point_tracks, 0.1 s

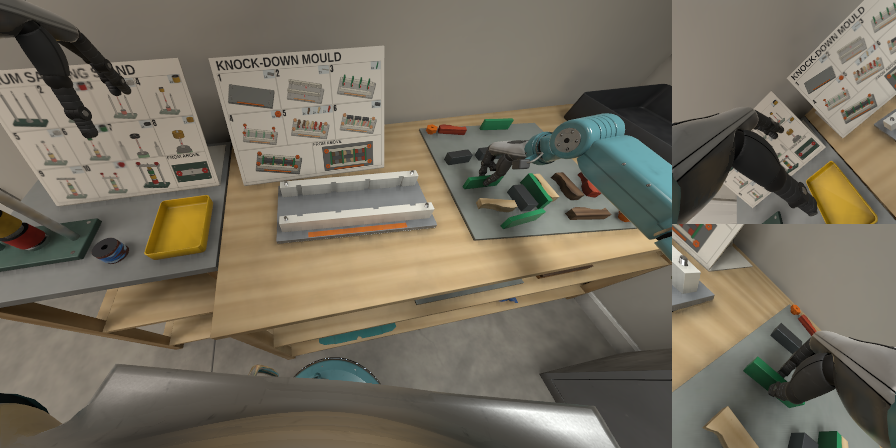R 406 -127 610, 0 56 83, -14 -82 56, 1, tips 15 34 125, 16 57 127, 6 43 74. L -337 -173 326, 0 57 82, 18 81 -56, 96, tips 15 12 123, 21 -106 124, 4 -106 125. Base. Camera 1292, 0 -57 -82
0: (513.0, 137.9, 0.511)
1: (486.2, 179.3, 0.604)
2: (482.2, 173.8, 0.616)
3: (0.015, 0.034, 0.125)
4: (0.016, 0.057, 0.127)
5: (0.006, 0.043, 0.074)
10: (3.0, -14.3, 0.228)
11: (86.1, 127.0, 0.294)
12: (118.0, 85.6, 0.359)
13: (0.015, 0.012, 0.123)
14: (0.021, -0.106, 0.124)
15: (0.004, -0.106, 0.125)
base: (0.000, 0.000, 0.000)

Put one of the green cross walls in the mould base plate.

0: (512.8, 138.0, 0.511)
1: (486.1, 179.2, 0.605)
2: (482.3, 174.0, 0.616)
3: (0.016, 0.048, 0.120)
4: (0.018, 0.043, 0.120)
5: (0.006, 0.043, 0.071)
10: (3.2, -14.3, 0.228)
11: (86.2, 127.0, 0.294)
12: (118.1, 85.6, 0.359)
